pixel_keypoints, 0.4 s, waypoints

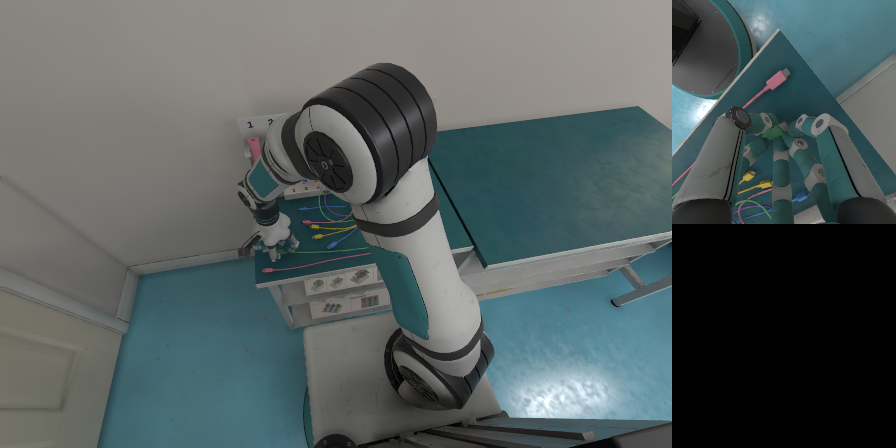R -170 67 820, 0 56 83, -6 -82 56, 9, tips 0 -27 147, 17 -3 144, 5 0 148, -5 0 149, -28 -8 146. Base. Head -10 56. Camera 756, 0 -56 -83

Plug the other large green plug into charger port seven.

R434455538437497540444483540t500515493i487502494m484486487r515486487l515501494 B500500500
